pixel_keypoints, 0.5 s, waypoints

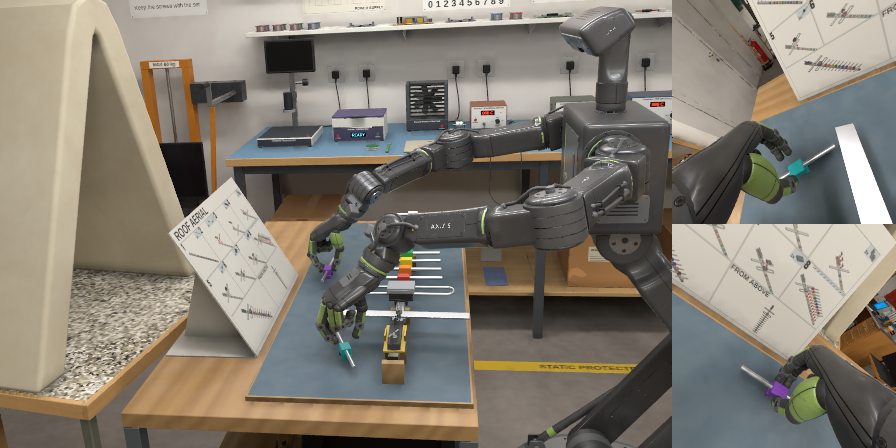R -21 104 1752, 6 95 31, -98 0 19, 16, tips 15 30 124, 24 61 125, 6 61 125, -10 40 65, -21 39 59. L 16 210 1351, 6 95 32, 97 -13 20, 28, tips 15 -25 125, 24 -69 125, 7 -68 125, -10 -41 66, -22 -39 59. Base. Camera 683, -5 -95 -31

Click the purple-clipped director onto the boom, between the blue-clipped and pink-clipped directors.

R488471496496541497487541494t503525490i498487496m499488494r500500494l501501495 L504576500t500500500i500500500m500500500r500500499l500500500 B500500500
